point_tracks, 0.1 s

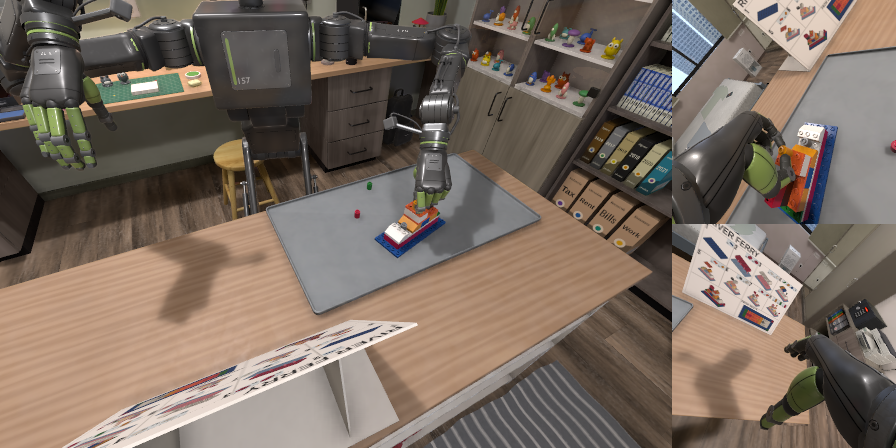R -400 -139 518, -1 70 71, 17 70 -69, 96, tips 15 -12 123, 21 106 124, 4 106 125, -13 107 122, -28 104 102. L 196 -40 741, -2 72 69, 10 -69 72, 4, tips 18 -34 106, 18 -59 108, 7 -45 63, -10 -42 56, -22 -42 50. Base. Camera 1390, 1 -70 -71
0: (52.5, 64.3, 0.432)
1: (109.7, 124.0, 0.558)
2: (84.5, 159.7, 0.478)
3: (0.015, -0.012, 0.123)
4: (0.021, 0.106, 0.124)
5: (0.004, 0.106, 0.125)
6: (-0.013, 0.107, 0.122)
7: (-0.028, 0.104, 0.102)
10: (427.5, 164.1, 0.658)
11: (415.9, 203.4, 0.749)
12: (416.8, 209.8, 0.732)
13: (0.018, -0.034, 0.106)
14: (0.018, -0.059, 0.108)
15: (0.007, -0.045, 0.063)
16: (-0.010, -0.042, 0.056)
17: (-0.022, -0.042, 0.050)
base: (0.000, 0.000, 0.000)

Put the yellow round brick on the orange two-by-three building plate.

0: (52.6, 64.4, 0.432)
1: (109.8, 124.1, 0.558)
2: (84.6, 159.8, 0.477)
10: (427.4, 164.6, 0.659)
11: (415.8, 204.3, 0.749)
12: (416.6, 209.7, 0.734)
13: (0.017, -0.038, 0.104)
14: (0.019, -0.051, 0.104)
15: (0.007, -0.045, 0.062)
16: (-0.011, -0.043, 0.056)
